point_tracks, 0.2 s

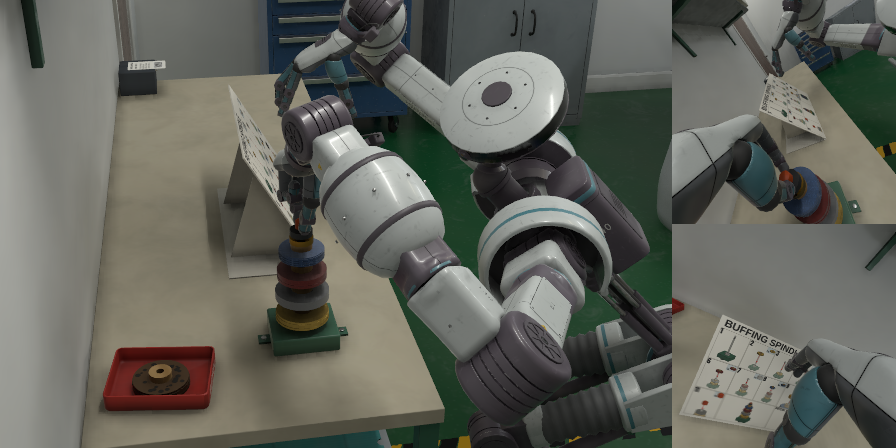R -40 -238 1875, -1 88 47, -100 -5 8, 119, tips 21 -14 152, 30 130 154, 6 130 154. L -61 -10 1539, -2 86 51, 41 48 -78, 5, tips 21 -39 153, 24 -73 155, 9 -55 79. Camera 961, 0 -88 -47
0: (315.7, 52.0, 1.818)
1: (349.3, 109.5, 1.869)
2: (282.7, 106.9, 1.880)
3: (0.021, -0.014, 0.152)
4: (0.030, 0.130, 0.154)
5: (0.006, 0.130, 0.154)
10: (299.6, 154.1, 1.478)
11: (302.1, 220.7, 1.529)
12: (296.6, 213.8, 1.549)
13: (0.021, -0.039, 0.153)
14: (0.024, -0.073, 0.155)
15: (0.009, -0.055, 0.079)

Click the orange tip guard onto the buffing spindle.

0: (315.3, 52.1, 1.818)
1: (349.0, 109.5, 1.869)
2: (282.4, 107.0, 1.880)
3: (0.021, -0.013, 0.152)
10: (299.1, 153.1, 1.477)
11: (301.3, 219.2, 1.530)
12: (296.8, 213.8, 1.546)
13: (0.024, -0.053, 0.149)
14: (0.026, -0.059, 0.151)
15: (0.009, -0.056, 0.079)
